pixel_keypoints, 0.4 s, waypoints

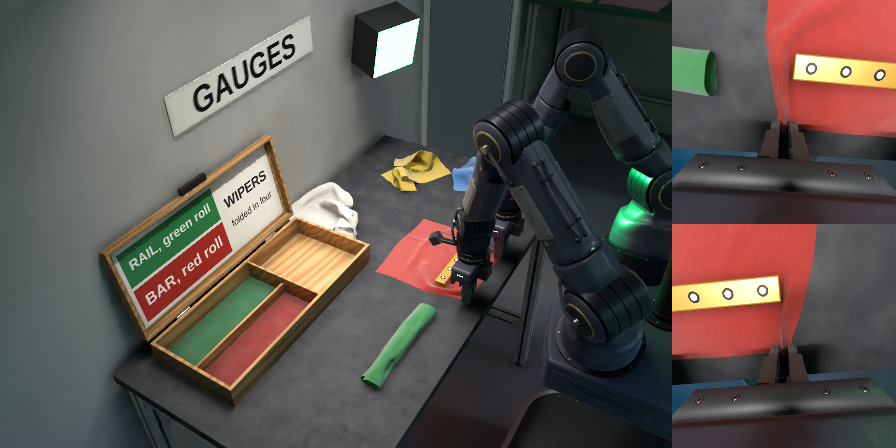R 412 70 1579, 6 79 62, 57 -53 62, 11. L 309 166 1467, 7 78 62, 57 -54 62, 11. Base. Camera 1068, -7 -79 -62

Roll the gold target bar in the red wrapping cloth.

R666486499659545501662539497 L635546503633599501629608505 B500500500
